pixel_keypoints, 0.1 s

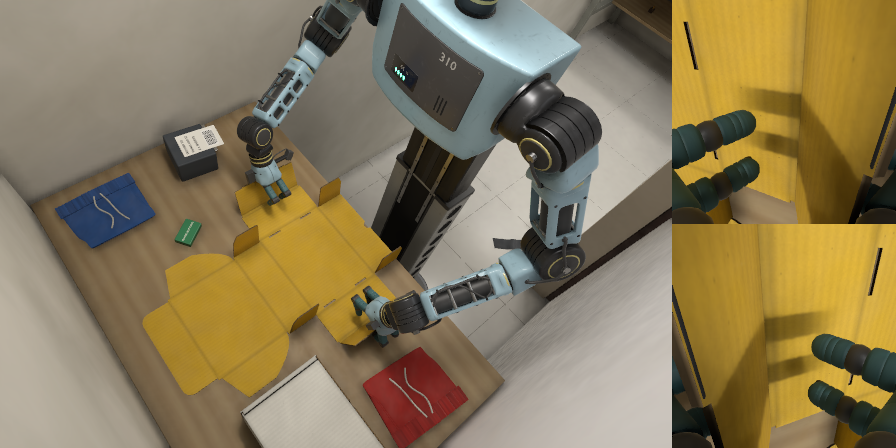R -177 -68 1305, 10 71 70, 62 51 -60, 33, tips 19 -25 109, 19 24 109, -19 24 109, -19 -25 109. L 79 232 1168, -32 22 92, 54 84 -1, 33, tips 19 25 109, 19 -24 109, -19 -24 109, -19 24 109. Base. Camera 1129, 12 -50 -86

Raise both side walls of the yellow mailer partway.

R430408476435455476444466479t500500500i500499500m500499500r500501499 L548619481533636483523612483t500500500i500500500m500500500r500500500 B500500500
